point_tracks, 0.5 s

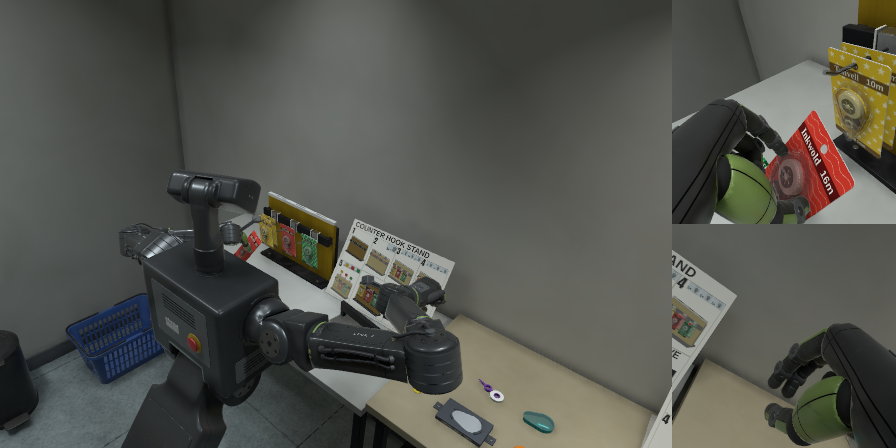R 247 217 1251, 31 62 72, 65 -69 30, 11, tips 15 34 124, 24 60 126, 6 60 125, -10 40 66, -21 39 60. L -341 80 1769, 27 59 76, 50 59 -63, 27, tips 15 -18 124, 15 -75 125, 6 -45 63, -10 -43 56, -22 -42 51. Base. Camera 1829, 5 -88 -47
0: (418.0, 280.1, 1.164)
1: (422.8, 307.8, 1.246)
2: (429.7, 299.1, 1.256)
3: (0.015, 0.034, 0.124)
4: (0.024, 0.060, 0.126)
5: (0.006, 0.060, 0.125)
6: (-0.010, 0.040, 0.066)
7: (-0.021, 0.039, 0.060)
10: (231.8, 225.5, 1.677)
11: (248.0, 247.7, 1.754)
12: (243.3, 240.1, 1.784)
13: (0.015, -0.018, 0.124)
14: (0.015, -0.075, 0.125)
15: (0.006, -0.045, 0.063)
16: (-0.010, -0.043, 0.056)
17: (-0.022, -0.042, 0.051)
base: (0.000, 0.000, 0.000)

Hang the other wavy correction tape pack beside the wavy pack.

0: (418.3, 280.1, 1.164)
1: (422.9, 307.9, 1.246)
2: (429.9, 299.2, 1.255)
4: (0.024, 0.061, 0.126)
7: (-0.021, 0.039, 0.059)
10: (240.8, 235.4, 1.614)
11: (265.0, 246.2, 1.703)
12: (259.5, 242.6, 1.722)
13: (0.016, -0.031, 0.122)
14: (0.016, -0.062, 0.123)
16: (-0.011, -0.043, 0.056)
17: (-0.021, -0.041, 0.052)
